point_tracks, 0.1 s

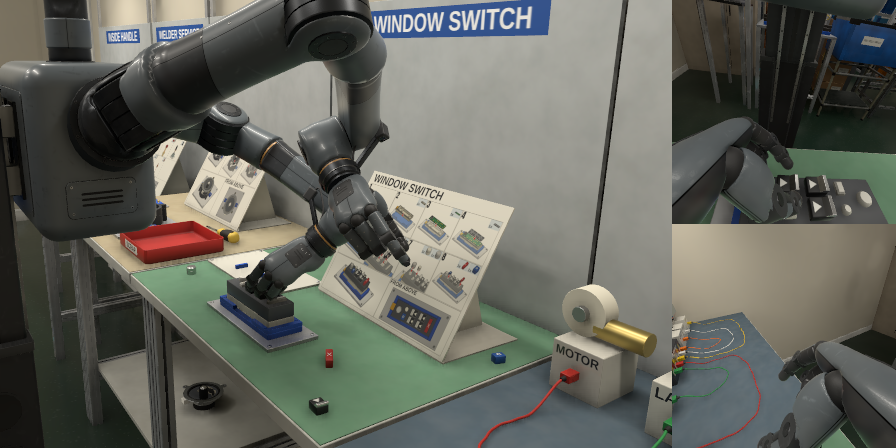R 91 41 919, 61 79 8, -19 24 -95, 45, tips 17 4 124, 27 88 125, 6 44 75, -13 40 66. L -138 116 1208, -44 57 70, 66 -32 68, 15, tips 17 -25 123, 25 -68 125, 6 -44 73, -13 -41 65. Base. Camera 521, 2 -97 -26
0: (347.2, 185.8, 0.909)
1: (399.4, 244.8, 0.950)
2: (395.3, 257.6, 0.888)
3: (0.017, 0.004, 0.124)
4: (0.027, 0.088, 0.125)
5: (0.006, 0.044, 0.075)
6: (-0.013, 0.040, 0.066)
10: (287.3, 250.0, 1.125)
11: (269.7, 280.3, 1.220)
12: (256.4, 287.4, 1.196)
13: (0.017, -0.025, 0.123)
14: (0.025, -0.068, 0.125)
15: (0.006, -0.044, 0.073)
16: (-0.013, -0.041, 0.065)
base: (0.000, 0.000, 0.000)

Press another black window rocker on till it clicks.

0: (347.1, 185.8, 0.909)
1: (399.3, 244.8, 0.950)
2: (395.2, 257.6, 0.888)
3: (0.017, 0.005, 0.124)
6: (-0.013, 0.040, 0.067)
10: (296.0, 246.7, 1.131)
11: (276.9, 277.4, 1.225)
12: (263.8, 284.0, 1.201)
13: (0.017, -0.024, 0.123)
15: (0.006, -0.044, 0.074)
16: (-0.013, -0.041, 0.066)
